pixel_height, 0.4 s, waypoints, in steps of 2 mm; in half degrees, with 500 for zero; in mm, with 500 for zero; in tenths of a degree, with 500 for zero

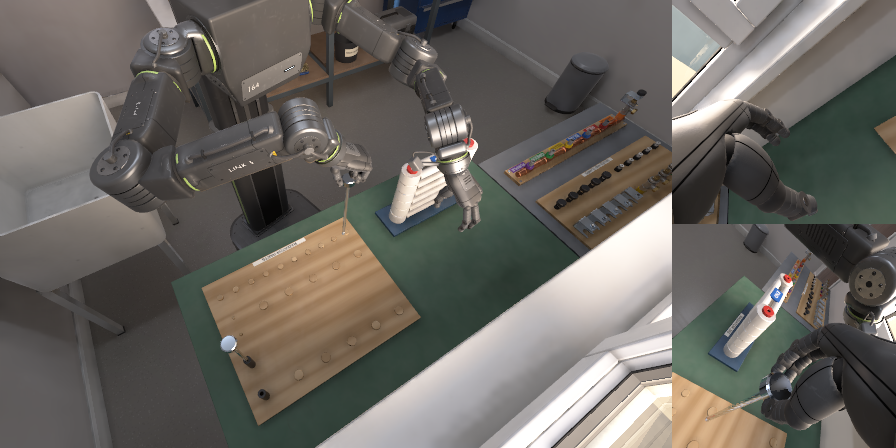R 39 514 444, 0 100 0, 91 0 42, 23, tips 13 20 104, 20 55 106, 5 55 105, -9 36 47, -18 35 43. L 269 589 407, 0 100 0, -63 0 78, 62, tips 13 -2 104, 20 -76 106, 5 -76 106, -8 -34 55, -18 -32 50. Base. Camera 1642, 2 84 54, 100 -2 0

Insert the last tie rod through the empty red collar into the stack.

R349177564500500500485t502519494i498490497m499491496r500500500l501499501 L450213527500500500501t500501500i500500500m500500500r500500500l500500500 B500495480
